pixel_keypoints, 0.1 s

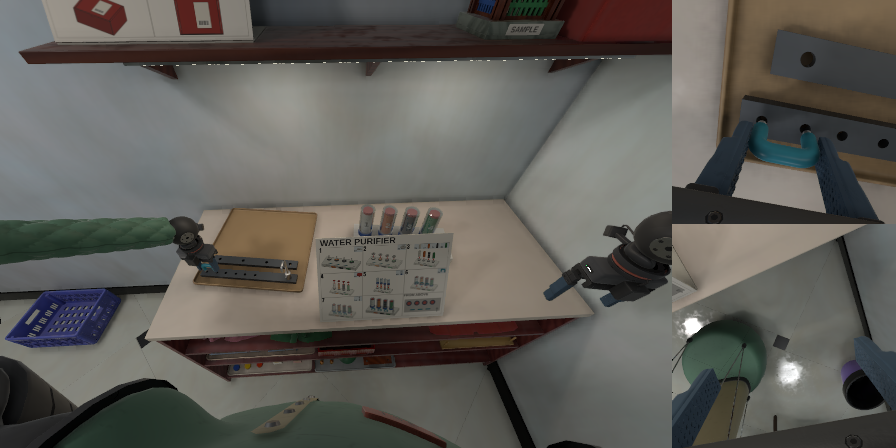R 541 163 528, 0 68 73, 99 9 -8, 110. L -476 162 886, 0 68 73, 99 9 -7, 51. Base. Head 7 47. Camera 816, 0 -68 -74

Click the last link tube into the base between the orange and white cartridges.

R789564498709603498772613499 L361522469382555473367553471 B500500500
